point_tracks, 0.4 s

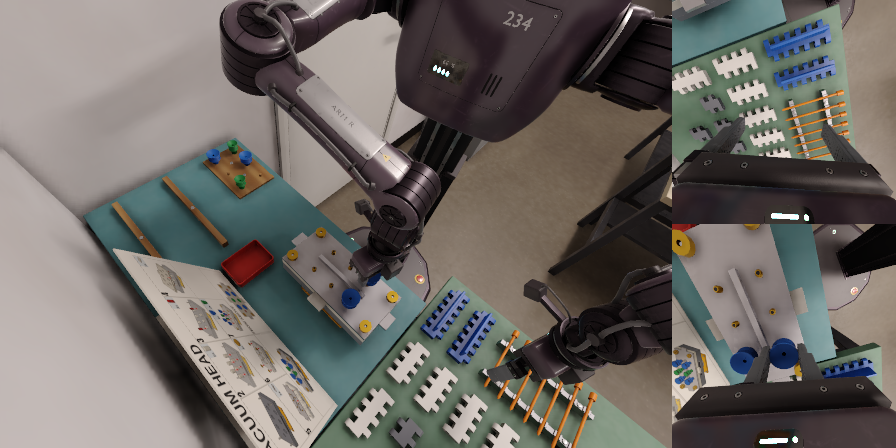R 77 112 660, -9 55 83, 84 -40 36, 38. L 331 245 547, -10 55 83, 92 -28 29, 110. Base. Camera 740, 9 -55 -83
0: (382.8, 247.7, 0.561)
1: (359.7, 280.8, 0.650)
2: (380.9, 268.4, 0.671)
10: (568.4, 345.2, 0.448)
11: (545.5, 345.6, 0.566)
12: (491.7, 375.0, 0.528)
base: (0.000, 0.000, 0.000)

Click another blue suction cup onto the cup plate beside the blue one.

0: (381.9, 249.9, 0.567)
1: (366.1, 278.4, 0.663)
2: (373.5, 274.1, 0.670)
10: (568.2, 345.1, 0.448)
11: (545.4, 345.5, 0.566)
12: (491.6, 374.9, 0.528)
